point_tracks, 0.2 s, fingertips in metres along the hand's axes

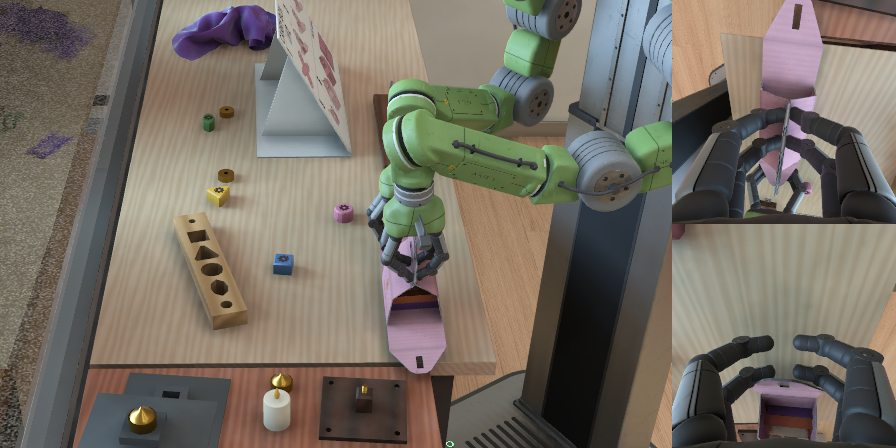R 118 31 1970, -3 90 44, 100 2 4, 18, tips 18 -17 130, 18 17 130, -18 17 130, -18 -18 130. L 125 70 1773, 5 76 65, -99 12 -6, 0, tips 18 11 143, 18 -5 140, -18 -8 142, -18 7 142. Base. Camera 1175, 3 -82 -57
0: (405.9, 178.1, 1.917)
1: (391.0, 240.2, 1.969)
2: (412.5, 240.6, 1.970)
3 thumb: (0.018, -0.017, 0.130)
4 index: (0.018, 0.017, 0.130)
5 middle: (-0.018, 0.017, 0.130)
6 ring: (-0.018, -0.018, 0.130)
10: (413.1, 209.3, 1.695)
11: (407.3, 267.8, 1.773)
12: (419.7, 266.2, 1.774)
13 thumb: (0.018, 0.011, 0.143)
14 index: (0.018, -0.005, 0.140)
15 middle: (-0.018, -0.008, 0.142)
16 ring: (-0.018, 0.007, 0.142)
base: (0.000, 0.000, 0.000)

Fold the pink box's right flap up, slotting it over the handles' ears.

0: (406.8, 175.1, 1.897)
1: (391.9, 238.8, 1.946)
2: (413.7, 239.2, 1.947)
4 index: (0.018, 0.017, 0.131)
5 middle: (-0.018, 0.017, 0.131)
6 ring: (-0.018, -0.017, 0.131)
10: (411.9, 216.7, 1.713)
11: (406.5, 277.4, 1.784)
12: (418.8, 275.8, 1.786)
13 thumb: (0.018, 0.002, 0.138)
14 index: (0.018, 0.007, 0.133)
15 middle: (-0.018, 0.008, 0.133)
16 ring: (-0.018, -0.010, 0.133)
